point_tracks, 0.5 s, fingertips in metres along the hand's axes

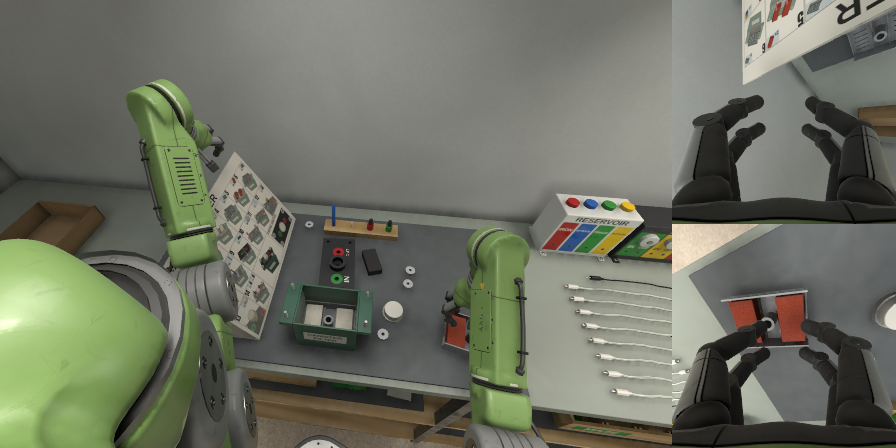R 306 222 689, 12 69 71, -90 -24 37, 36, tips 18 -26 147, 18 27 146, -18 26 147, -18 -26 147. L -332 -169 727, -19 6 98, -73 66 -18, 46, tips 18 31 147, 18 -31 147, -18 -31 147, -18 31 147. Base. Camera 1560, 0 -67 -74
0: (478.2, 291.3, 0.603)
1: (479.4, 322.9, 0.679)
2: (453.8, 314.3, 0.700)
3 thumb: (0.018, -0.026, 0.147)
4 index: (0.018, 0.027, 0.146)
5 middle: (-0.018, 0.026, 0.147)
6 ring: (-0.018, -0.026, 0.147)
10: (184.7, 137.3, 0.610)
11: (188.6, 162.4, 0.721)
12: (210.2, 145.9, 0.733)
13 thumb: (0.018, 0.031, 0.147)
14 index: (0.018, -0.031, 0.147)
15 middle: (-0.018, -0.031, 0.147)
16 ring: (-0.018, 0.031, 0.147)
base: (0.000, 0.000, 0.000)

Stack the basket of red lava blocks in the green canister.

0: (495.1, 293.3, 0.590)
1: (494.5, 328.5, 0.659)
2: (479.1, 310.9, 0.692)
3 thumb: (0.019, -0.023, 0.147)
4 index: (0.018, 0.022, 0.146)
5 middle: (-0.018, 0.022, 0.146)
6 ring: (-0.018, -0.022, 0.146)
10: (184.9, 137.2, 0.610)
11: (188.7, 162.5, 0.721)
12: (210.5, 145.8, 0.734)
